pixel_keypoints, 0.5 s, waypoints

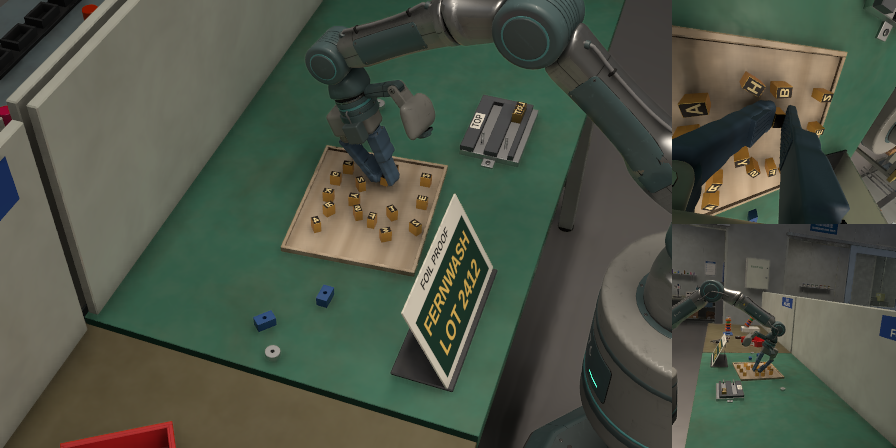R 95 -86 1782, 39 78 49, 80 -2 -61, 12. Base. Camera 1225, -3 -71 -70

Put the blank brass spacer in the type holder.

R565289499578381494588383493 B500500500
